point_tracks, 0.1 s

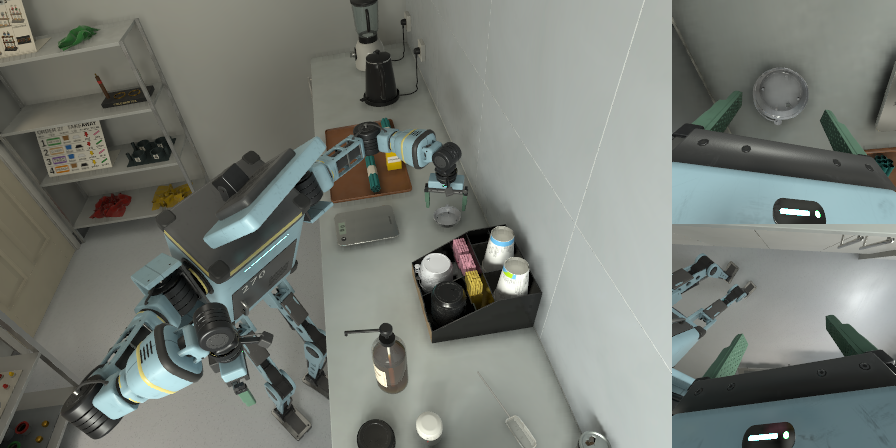R -205 345 1020, 15 70 70, 33 63 -70, 110. L 380 -65 1563, 15 71 69, -94 -10 31, 110. Base. Camera 1165, -15 -71 -69
0: (227.1, 348.7, 0.936)
1: (238.9, 351.8, 1.065)
2: (249.5, 401.9, 0.974)
10: (445.3, 177.2, 1.481)
11: (425.8, 202.6, 1.584)
12: (464.2, 205.9, 1.543)
base: (0.000, 0.000, 0.000)

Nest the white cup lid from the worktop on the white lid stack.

0: (227.0, 348.8, 0.936)
1: (238.8, 351.9, 1.065)
2: (249.4, 402.0, 0.974)
10: (445.5, 177.0, 1.485)
11: (426.1, 202.0, 1.588)
12: (464.3, 205.7, 1.547)
